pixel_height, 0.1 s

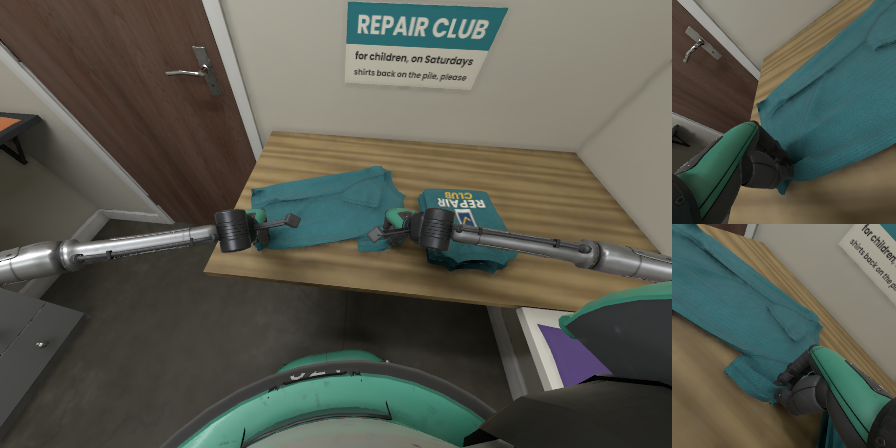R 151 514 326, 0 100 1, -13 -1 99, 0, tips 15 40 124, 22 52 126, 4 52 126, -12 47 122, -28 49 109. L -185 517 325, 0 100 0, 24 0 -97, 0, tips 14 -38 126, 20 -51 126, 2 -47 125, -12 -47 122, -27 -49 109. Base. Head -9 49. Camera 534, 1 81 59, 100 -1 0

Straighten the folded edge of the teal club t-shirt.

R389234035500499500500t504530486i497481492m500491495r500500500l500500500 L264238022500500500500t505465483i500519492m502508496l500500500 B500500500
